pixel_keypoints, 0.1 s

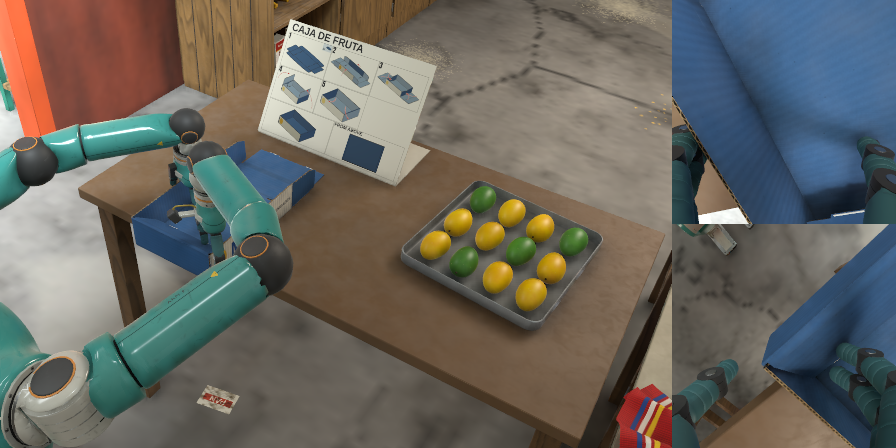R -245 63 1427, -5 76 65, -31 -63 71, 85, tips 0 -50 146, 12 54 146, -12 50 147. L -333 -50 1597, -14 63 77, 46 73 -51, 126, tips 0 76 145, 12 -74 147, -12 -74 147. Base. Camera 1839, 5 -76 -64

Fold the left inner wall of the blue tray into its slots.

R371481499374574499376525499t500500500i500490501m500500500 L353420506363505510342438504t500488504i500500500
